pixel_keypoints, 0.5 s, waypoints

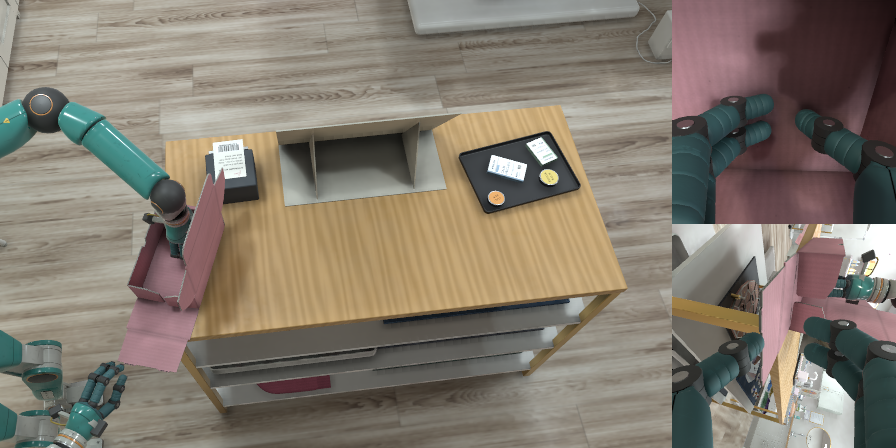R -472 327 1349, 35 -68 64, -7 -70 -71, 30, tips 0 -24 146, 12 23 146, -12 23 147. L -356 52 1516, -2 47 88, 20 -86 46, 17, tips 0 17 143, 12 -16 145, -12 -17 144. Base. Camera 2203, 1 -47 -88

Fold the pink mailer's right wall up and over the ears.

R266790578303727566294711561t500500500i500501500m500500500 L344499508357522508351544506t500503502i500495502m500498501 B500500500
